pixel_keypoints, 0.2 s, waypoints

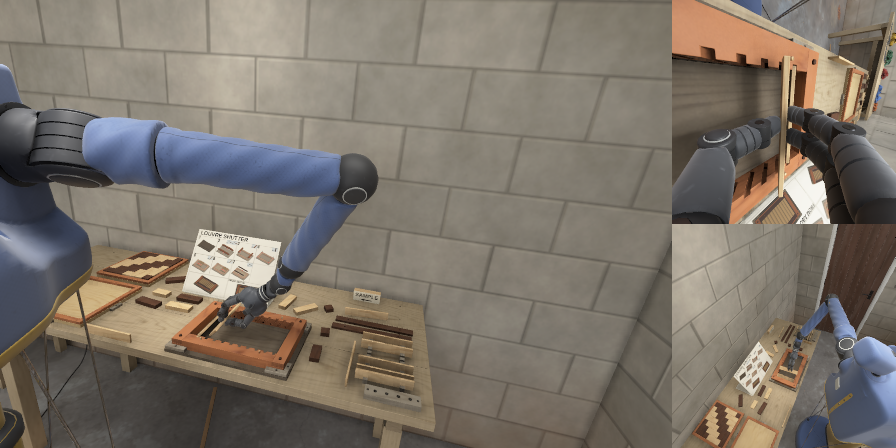R -401 347 1138, -80 54 26, -58 -81 -10, 1, tips 0 -13 176, 15 10 178, -15 11 178. Base. Camera 790, 9 -95 -29

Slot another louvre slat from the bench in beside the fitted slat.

R413617502391641501389638502t500516493i500487494m500489495 B500500500
